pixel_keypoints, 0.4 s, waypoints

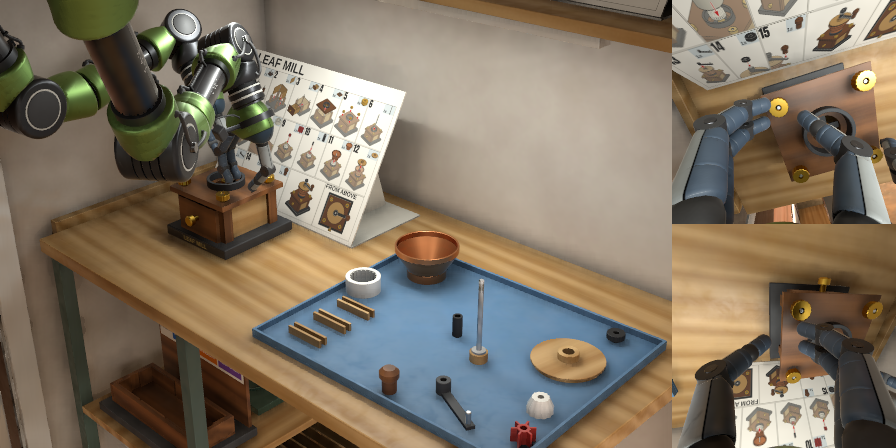R -166 -81 1859, -16 84 52, -80 -42 43, 29, tips 0 -23 145, 12 22 146, -12 23 147. L -211 -140 1992, 24 83 51, 41 39 -83, 29, tips 0 24 145, 12 -23 146, -12 -22 146. Base. Camera 880, -3 -90 -44

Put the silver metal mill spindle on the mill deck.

R498403467473467489463426485t500498501i500501500m500500500 L319339454380384457368377461t500501500i500500500m500500500 B500500500
